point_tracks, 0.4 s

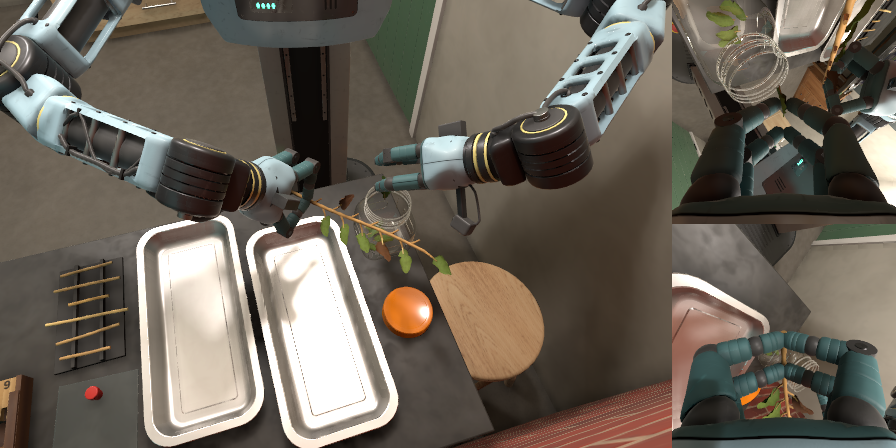R -52 -43 632, 42 2 91, 39 -91 -16, 0, tips 19 -6 108, 19 6 108, -19 6 108, -19 -6 108. L 73 -73 598, -70 4 71, -71 8 -70, 4, tips 19 9 132, 19 -11 132, -19 -7 131, -19 6 131. Base. Camera 635, 0 -52 -86
0: (253.3, 186.6, 0.524)
1: (298.4, 200.7, 0.634)
2: (303.4, 188.6, 0.631)
3: (0.019, -0.006, 0.108)
4: (0.019, 0.006, 0.108)
5: (-0.019, 0.006, 0.108)
6: (-0.019, -0.006, 0.108)
10: (463.2, 160.1, 0.512)
11: (380.7, 172.1, 0.589)
12: (391.0, 172.2, 0.606)
13: (0.019, 0.009, 0.132)
14: (0.019, -0.011, 0.132)
15: (-0.019, -0.007, 0.131)
16: (-0.019, 0.006, 0.131)
base: (0.000, 0.000, 0.000)

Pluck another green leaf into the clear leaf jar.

0: (253.3, 186.8, 0.524)
1: (298.4, 200.9, 0.634)
2: (303.4, 188.7, 0.631)
3: (0.019, 0.007, 0.097)
4: (0.019, -0.013, 0.086)
5: (-0.019, -0.013, 0.088)
6: (-0.019, 0.013, 0.087)
10: (466.3, 159.7, 0.516)
11: (383.9, 174.9, 0.593)
12: (397.3, 174.5, 0.614)
13: (0.018, 0.014, 0.132)
14: (0.019, -0.015, 0.132)
15: (-0.019, -0.011, 0.131)
16: (-0.019, 0.011, 0.131)
